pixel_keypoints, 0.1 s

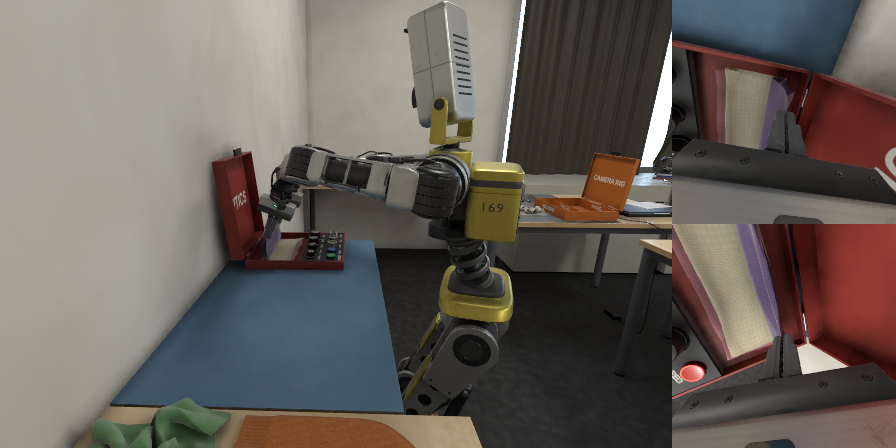R -212 -16 1365, -34 90 28, -94 -34 -6, 2. L -220 34 1193, -35 90 28, -94 -34 -6, 2. Base. Camera 466, 0 -96 -28

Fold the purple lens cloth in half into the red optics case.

R455452502447497501444496502 L447470502433518502437521502 B500500500
